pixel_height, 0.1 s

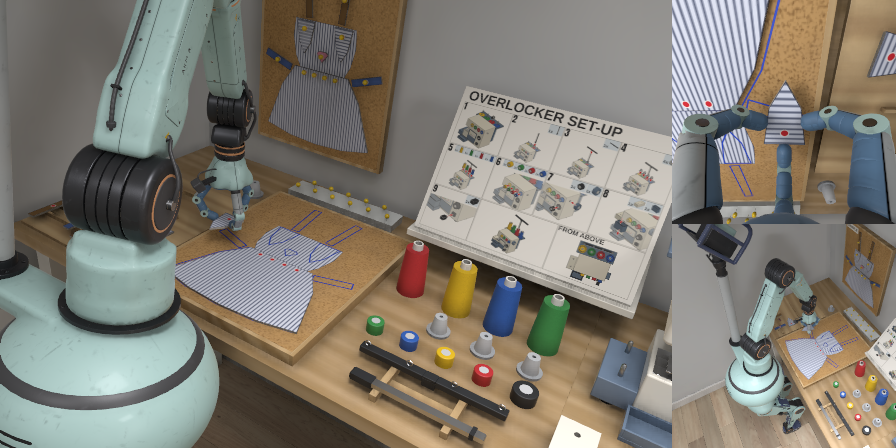R -168 631 1094, -1 100 -1, -47 0 88, 39, tips 0 -28 133, 24 14 132, -23 13 132. Base. Camera 668, 5 49 87, 100 -9 0

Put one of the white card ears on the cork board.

R252224037500500499485t500504498i496496498m503499499 B500500500
